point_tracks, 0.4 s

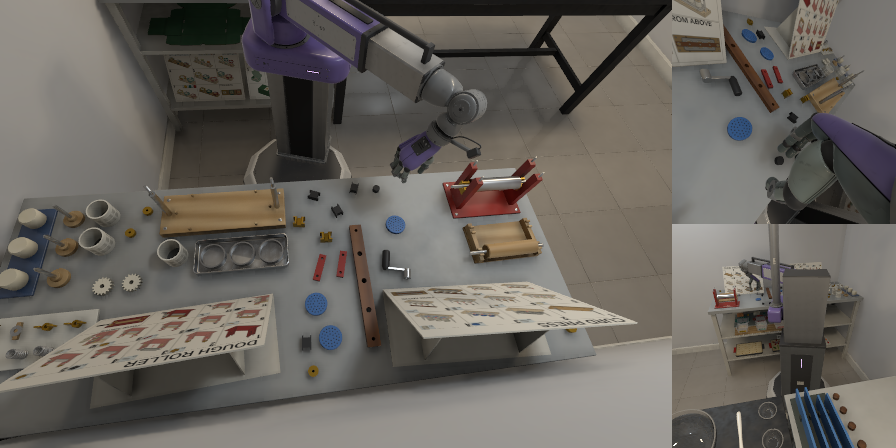R 207 -136 865, 9 30 95, -91 41 -5, 38, tips 15 19 122, 21 72 123, 4 73 123, -12 75 119, -28 76 107. Base. Camera 1705, 7 -43 -90
0: (417.4, 151.0, 0.751)
1: (419.7, 169.2, 0.866)
2: (400.8, 177.7, 0.864)
3: (0.015, 0.019, 0.122)
4: (0.021, 0.072, 0.123)
5: (0.004, 0.073, 0.123)
6: (-0.012, 0.075, 0.119)
7: (-0.028, 0.076, 0.107)
base: (0.000, 0.000, 0.000)

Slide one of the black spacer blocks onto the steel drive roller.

0: (373.6, 146.1, 0.795)
1: (378.1, 173.1, 0.904)
2: (358.1, 171.4, 0.905)
3: (0.015, 0.021, 0.122)
4: (0.021, 0.074, 0.123)
5: (0.004, 0.074, 0.123)
7: (-0.028, 0.076, 0.108)
